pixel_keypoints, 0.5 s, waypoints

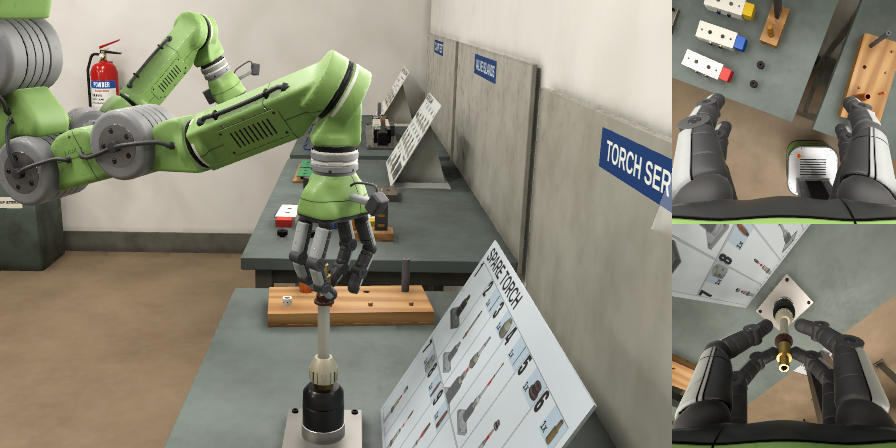R -4 78 1025, -1 96 27, -73 17 -66, 23, tips 18 -19 147, 18 20 146, -18 14 145, -18 -14 145. L -191 -201 1755, 43 82 37, 30 25 -92, 126, tips 18 74 147, 18 -74 147, -18 -74 147, -18 74 147. Base. Camera 1363, 1 -97 -26

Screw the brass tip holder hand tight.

R482455497495590477468585517t500500500i500500500m500484492r500516493 L389295501i500500500r500500500 B500500500
